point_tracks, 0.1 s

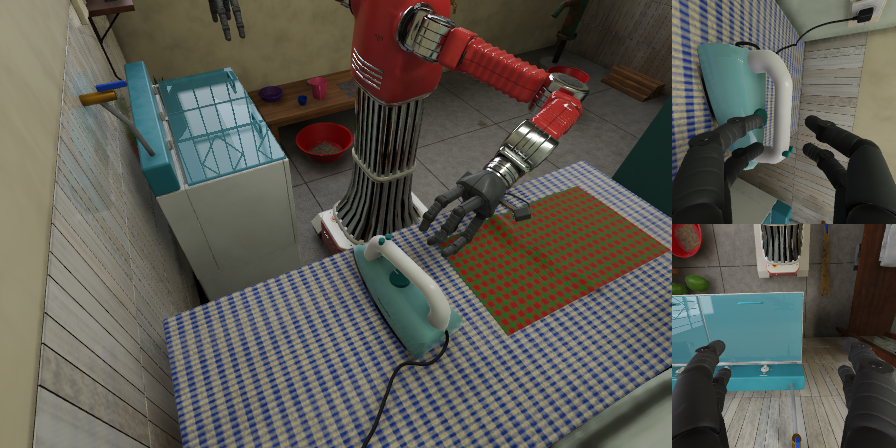R -289 -533 971, 1 68 74, 43 66 -61, 126, tips 18 -74 147, 18 74 147, -18 74 147, -18 -74 147. L 184 25 658, -70 71 -1, -41 -42 -81, 46, tips 18 31 146, 18 -32 147, -18 -32 146, -18 31 147. Camera 670, -1 -68 -74
0: (215.4, -29.7, 0.882)
1: (220.5, 15.1, 1.015)
2: (233.8, 32.9, 0.926)
3: (0.018, -0.074, 0.147)
4: (0.018, 0.074, 0.147)
5: (-0.018, 0.074, 0.147)
6: (-0.018, -0.074, 0.147)
10: (482.5, 190.0, 0.659)
11: (432.7, 229.5, 0.631)
12: (439.6, 243.9, 0.685)
13: (0.018, 0.031, 0.146)
14: (0.018, -0.032, 0.147)
15: (-0.018, -0.032, 0.146)
16: (-0.018, 0.031, 0.147)

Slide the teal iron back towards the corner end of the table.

0: (215.3, -29.4, 0.882)
1: (220.4, 15.4, 1.016)
2: (233.6, 33.3, 0.926)
10: (487.2, 189.5, 0.657)
11: (435.9, 227.8, 0.630)
12: (442.5, 242.5, 0.683)
13: (0.019, 0.031, 0.146)
